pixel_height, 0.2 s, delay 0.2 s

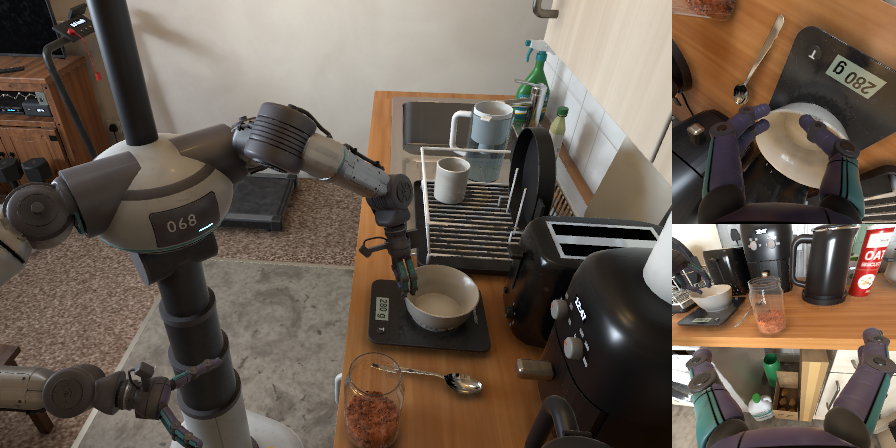R -166 566 383, 98 18 1, 1 -1 -100, 83, tips 0 -64 87, 8 63 88, -8 63 88. L 119 589 625, 18 90 -40, -20 43 88, 24, tips 0 18 96, 8 -17 97, -8 -17 97. Camera 698, 0 59 81, 100 0 0

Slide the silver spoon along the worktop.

Rt500501500i500500500m500500500 L403308097523527498501t500500500i500500500m500500500
